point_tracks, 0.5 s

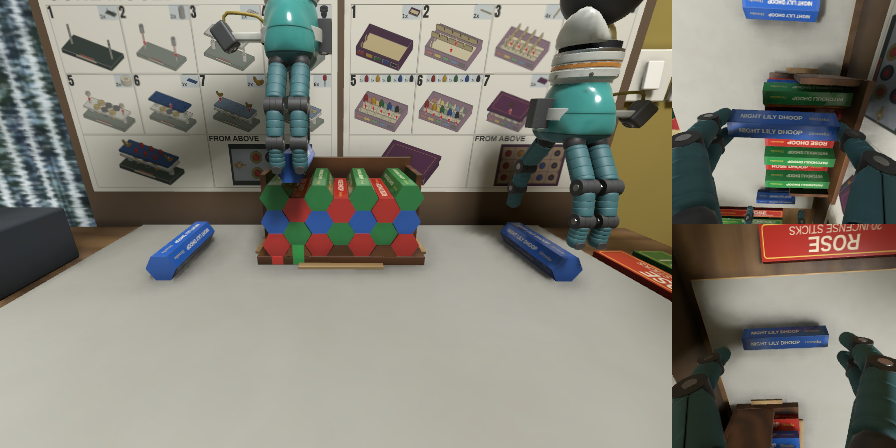R 263 -14 373, 0 93 36, 0 36 -93, 121, tips 0 -70 146, 12 68 147, -12 69 147. L -47 -89 357, 0 94 35, 1 -35 94, 110, tips 0 63 146, 12 -64 147, -12 -63 147. Base. Head 0 21. Camera 194, 0 -94 -35
0: (571.8, 109.2, 0.330)
1: (513.3, 196.2, 0.439)
2: (589.2, 233.8, 0.308)
3: (0.000, -0.070, 0.146)
4: (0.012, 0.068, 0.147)
5: (-0.012, 0.069, 0.147)
10: (291.3, 32.7, 0.315)
11: (302.5, 143.3, 0.418)
12: (287.4, 156.3, 0.297)
13: (0.000, 0.063, 0.146)
14: (0.012, -0.064, 0.147)
15: (-0.012, -0.063, 0.147)
base: (0.000, 0.000, 0.000)
head: (0.001, 0.361)

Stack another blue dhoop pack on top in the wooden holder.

0: (567.1, 127.4, 0.336)
1: (510.6, 208.8, 0.444)
2: (583.5, 250.9, 0.314)
3: (0.000, -0.069, 0.146)
4: (0.012, 0.067, 0.147)
5: (-0.012, 0.068, 0.147)
10: (292.6, 48.0, 0.321)
11: (302.8, 154.0, 0.417)
12: (290.0, 168.9, 0.310)
13: (0.000, 0.053, 0.147)
14: (0.012, -0.055, 0.149)
15: (-0.012, -0.055, 0.149)
head: (0.000, 0.358)
